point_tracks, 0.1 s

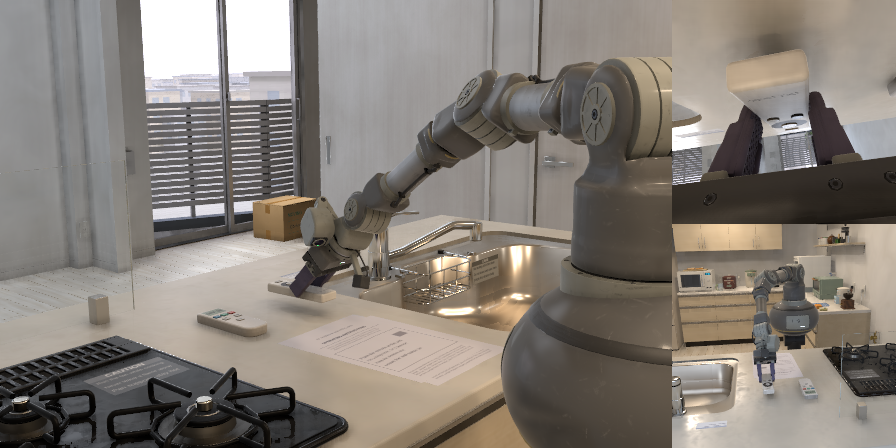R -58 121 1569, -51 63 58, -66 15 -74, 42. Camera 461, -2 -98 -19
0: (337.1, 247.0, 1.499)
1: (316.2, 281.5, 1.592)
2: (294.5, 287.9, 1.546)

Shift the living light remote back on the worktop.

0: (332.8, 257.6, 1.518)
1: (310.6, 290.8, 1.608)
2: (292.4, 296.5, 1.570)
